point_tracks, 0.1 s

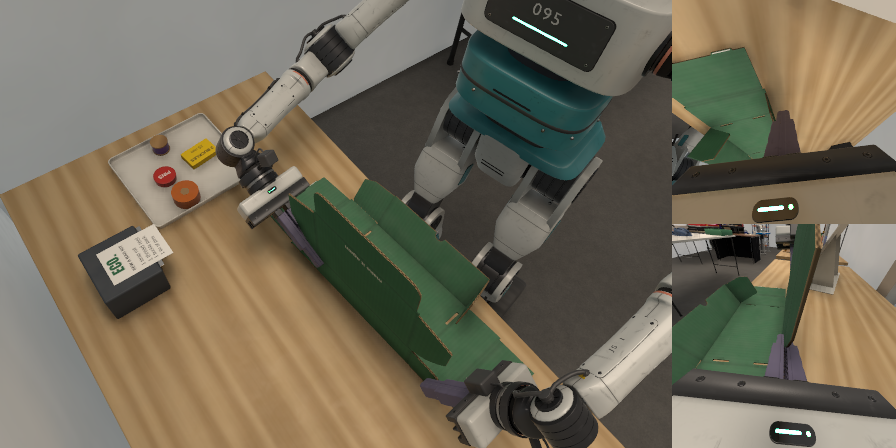R -30 64 999, 60 80 3, -75 58 -32, 3. L 154 267 875, -46 13 88, -75 48 -46, 0. Base. Camera 947, 4 -53 -85
0: (279.4, 205.7, 0.996)
1: (323.4, 253.7, 1.003)
2: (314.0, 261.1, 0.996)
10: (481.7, 399.2, 0.770)
11: (425.8, 391.2, 0.871)
12: (434.0, 383.6, 0.880)
base: (0.000, 0.000, 0.000)

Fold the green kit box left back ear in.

0: (279.8, 206.1, 0.998)
1: (323.0, 254.6, 1.004)
2: (314.6, 261.2, 0.998)
10: (485.9, 389.0, 0.786)
11: (427.9, 385.7, 0.883)
12: (435.7, 378.6, 0.893)
